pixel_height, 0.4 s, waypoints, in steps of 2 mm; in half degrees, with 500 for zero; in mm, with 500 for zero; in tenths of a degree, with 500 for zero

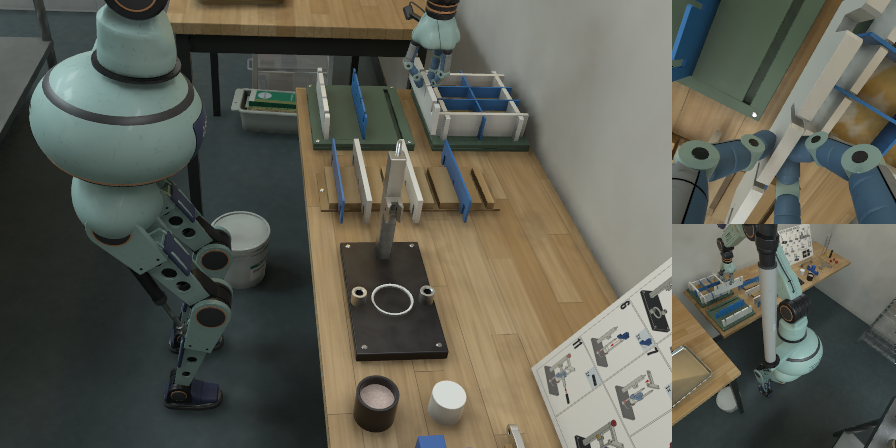R 236 631 1239, 0 100 5, 100 0 9, 4, tips 0 -14 146, 7 5 143, -3 5 145. Base. Camera 1556, 4 64 77, 100 -7 0

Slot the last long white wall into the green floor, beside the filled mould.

R402075449504500501519t500526483i476484480m526481474 B500500500
